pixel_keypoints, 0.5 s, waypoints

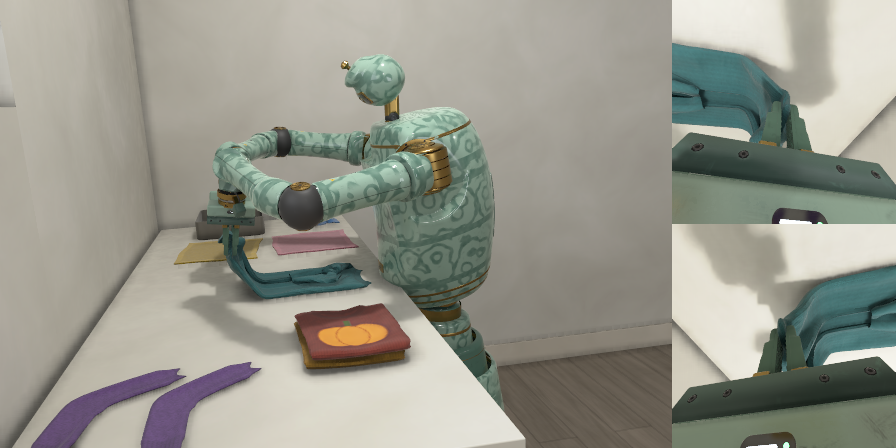R -287 33 1553, -4 100 6, 99 3 15, 7. L -258 63 1406, -9 94 34, -99 -4 -16, 9. Base. Camera 1282, -6 -97 -22

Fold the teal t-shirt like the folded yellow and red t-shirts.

R397447500393513500400514499 L399464500392533500401533500 B500500500
